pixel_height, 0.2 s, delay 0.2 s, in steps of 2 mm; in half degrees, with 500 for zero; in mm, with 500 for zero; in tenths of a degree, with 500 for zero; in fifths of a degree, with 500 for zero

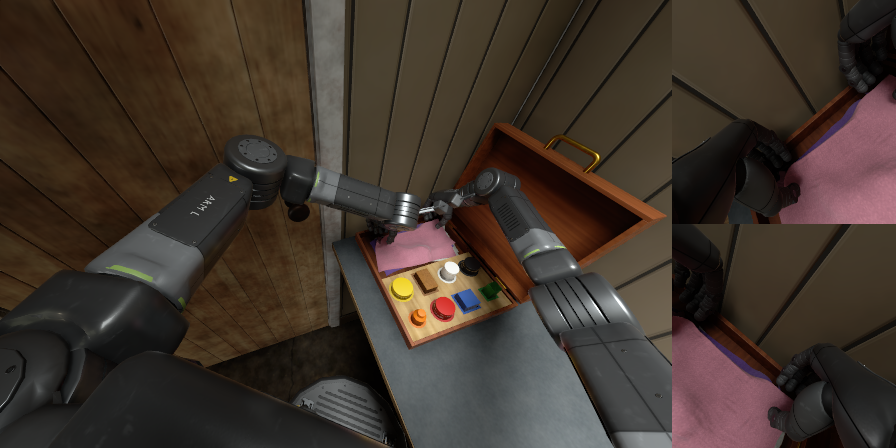R 305 560 503, -4 100 -9, -46 6 89, 28, tips 15 25 124, 21 68 125, 4 69 126, -13 69 122, -27 71 109. L 151 561 446, 8 100 -4, 16 -6 -98, 28, tips 15 -25 124, 21 -69 126, 4 -68 125, -12 -69 122, -28 -71 109. Base. Head 18 48. Camera 1433, 0 75 66, 100 0 0

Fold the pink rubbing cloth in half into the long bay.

R434214449507500502501t500499500i500500500m500500500r500500501l500500500 L387228448506500502499t500500500i500499500m500500500r500501499l500500500 B500500500
